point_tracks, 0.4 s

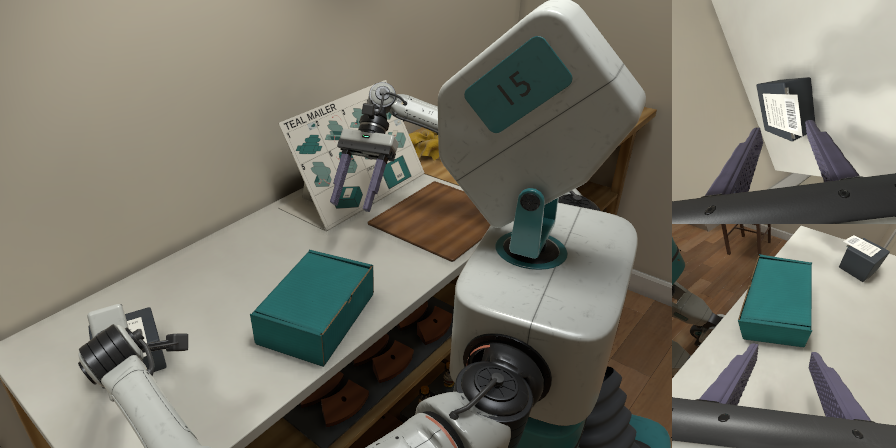R 34 -49 1312, -28 95 -16, -89 -19 41, 70. L -358 207 967, -30 16 94, 29 95 -7, 60. Base. Camera 1606, -5 -85 -52
0: (364.5, 152.3, 1.332)
1: (368.3, 205.0, 1.294)
2: (332.3, 197.8, 1.331)
10: (116.5, 350.0, 0.854)
11: (126.9, 370.3, 0.964)
12: (114.1, 323.8, 0.970)
base: (0.000, 0.000, 0.000)

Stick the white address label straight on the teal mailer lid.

0: (364.5, 152.3, 1.331)
1: (368.3, 205.0, 1.294)
2: (332.4, 197.8, 1.330)
10: (125.5, 376.1, 0.880)
11: (132.1, 380.7, 0.996)
12: (119.6, 336.4, 0.989)
